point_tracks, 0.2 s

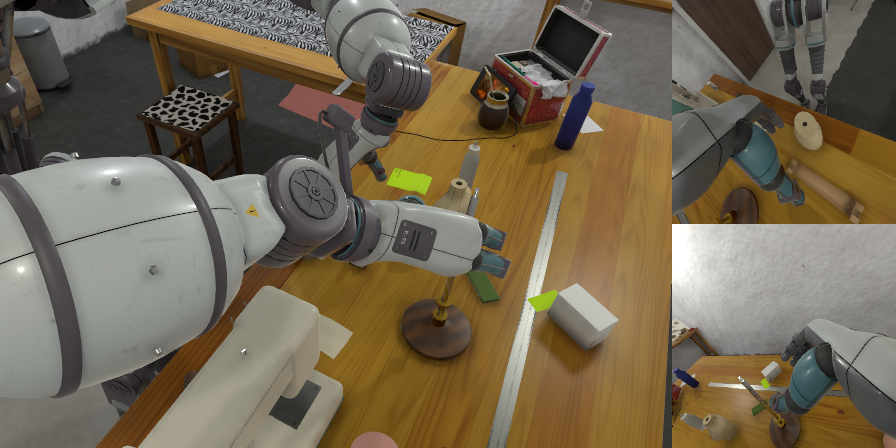R 142 10 618, 34 0 94, 88 34 -32, 64, tips 21 16 153, 30 100 154, 6 100 154. L 29 -66 979, 18 54 82, 86 -49 13, 114, tips 21 9 153, 30 -126 154, 6 -125 155. Base. Camera 1602, 3 -71 -70
0: (434.1, 232.7, 0.506)
1: (417.4, 219.3, 0.632)
2: (482.1, 242.9, 0.605)
3: (0.021, 0.016, 0.153)
4: (0.030, 0.100, 0.154)
5: (0.006, 0.100, 0.154)
10: (339.5, 149.1, 0.881)
11: (379.0, 173.5, 0.988)
12: (320.4, 206.1, 0.970)
13: (0.021, 0.009, 0.153)
14: (0.030, -0.126, 0.154)
15: (0.006, -0.125, 0.155)
base: (0.000, 0.000, 0.000)

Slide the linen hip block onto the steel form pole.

0: (434.0, 232.9, 0.506)
1: (417.2, 219.5, 0.632)
2: (482.0, 243.1, 0.605)
10: (344.3, 149.3, 0.891)
11: (369.1, 171.8, 1.015)
12: (319.6, 208.8, 0.967)
15: (0.006, -0.126, 0.154)
